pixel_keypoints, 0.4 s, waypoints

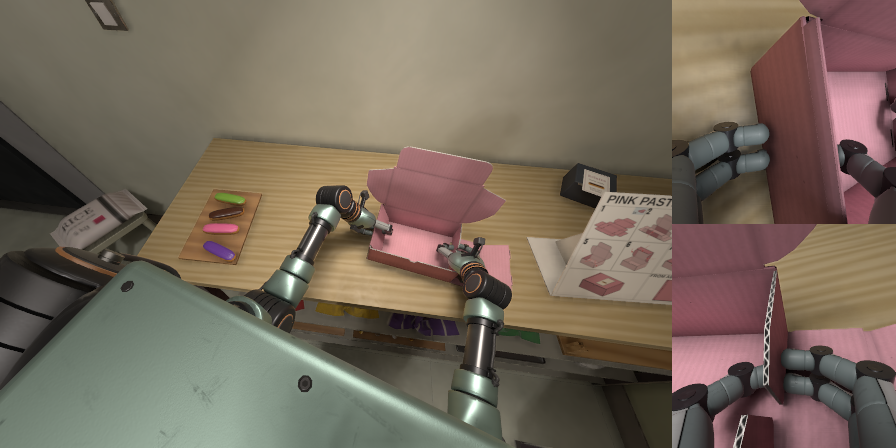R 360 70 775, 13 -33 94, 97 24 -5, 0, tips 0 -10 129, 12 5 129, -12 6 131. L 132 24 802, 58 37 72, 75 10 -65, 31, tips 0 29 129, 12 -20 130, -12 -19 129. Base. Camera 696, 0 -57 -82

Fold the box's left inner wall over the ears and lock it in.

R627565515611535512617537512t500512492i500491496m500490493 L520488504545511511536510496t500490497i500506499m500506499 B500500500
